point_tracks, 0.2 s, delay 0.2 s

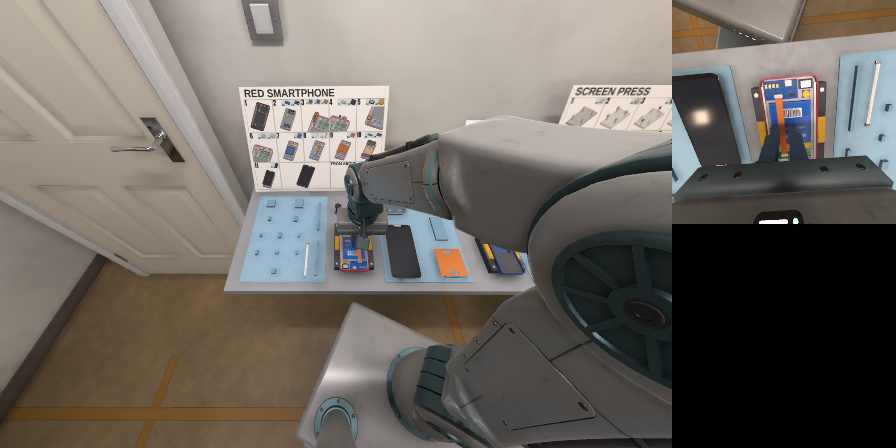R 59 49 593, 0 57 82, -100 0 0, 12. Base. Head 26 55. Camera 553, 0 -57 -82
0: (361.5, 214.0, 0.495)
1: (363.2, 241.4, 0.593)
2: (351.0, 241.4, 0.593)
base: (0.000, 0.000, 0.000)
head: (0.452, 0.959)

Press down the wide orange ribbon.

0: (357.8, 215.4, 0.499)
1: (360.1, 242.4, 0.597)
2: (348.0, 242.4, 0.598)
